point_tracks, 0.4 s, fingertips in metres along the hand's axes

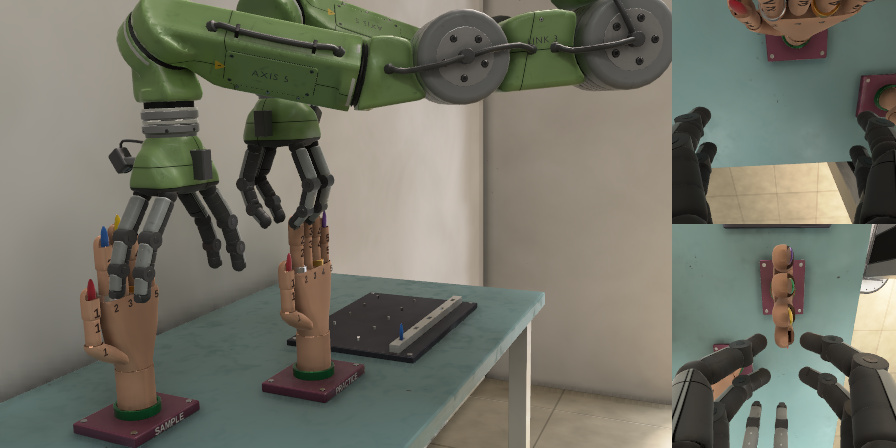R -63 -11 936, 5 99 17, 89 3 -45, 29, tips 18 -22 146, 18 22 147, -18 22 147, -18 -21 146. L -169 53 801, 4 99 16, 54 -16 83, 126, tips 18 74 147, 18 -74 147, -18 -74 147, -18 74 147. Base. Camera 1185, -3 -99 -16
0: (280.6, 119.7, 0.916)
1: (269.8, 213.7, 0.947)
2: (302.6, 214.8, 0.925)
3 thumb: (0.018, -0.022, 0.146)
4 index: (0.018, 0.022, 0.147)
5 middle: (-0.018, 0.022, 0.147)
6 ring: (-0.018, -0.021, 0.146)
10: (172.5, 161.8, 0.781)
11: (224.9, 258.0, 0.862)
12: (129.4, 286.8, 0.741)
13 thumb: (0.018, 0.074, 0.147)
14 index: (0.018, -0.074, 0.147)
15 middle: (-0.018, -0.074, 0.147)
16 ring: (-0.018, 0.074, 0.147)
base: (0.000, 0.000, 0.000)

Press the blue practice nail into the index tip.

0: (313.6, 79.8, 0.921)
1: (305.0, 174.7, 0.950)
2: (331.7, 174.8, 0.932)
3 thumb: (0.018, -0.018, 0.146)
4 index: (0.018, 0.017, 0.147)
5 middle: (-0.018, 0.017, 0.147)
6 ring: (-0.018, -0.017, 0.146)
10: (172.6, 161.8, 0.781)
11: (224.9, 258.0, 0.862)
12: (129.5, 286.8, 0.741)
